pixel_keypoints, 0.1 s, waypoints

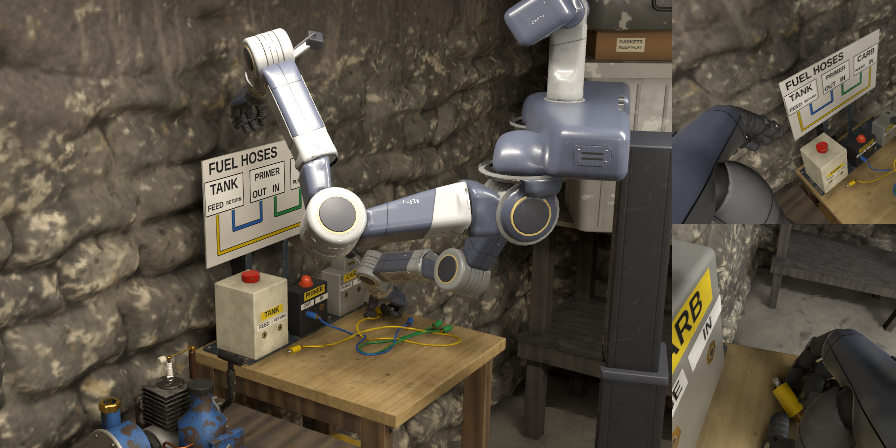R 105 236 2458, -28 78 56, 74 -19 64, 13, tips 18 28 106, 17 67 107, 6 44 74, -9 39 65, -22 40 59. L -109 -167 1747, 26 75 61, 58 38 -72, 96, tips 15 12 123, 21 -106 124, 4 -106 125, -13 -107 122, -28 -104 102. Base. Camera 907, 0 -96 -28

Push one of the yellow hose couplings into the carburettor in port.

R555584500536638501544635499t499500499m500500500r500501500l501499501 L419277500 B501500500
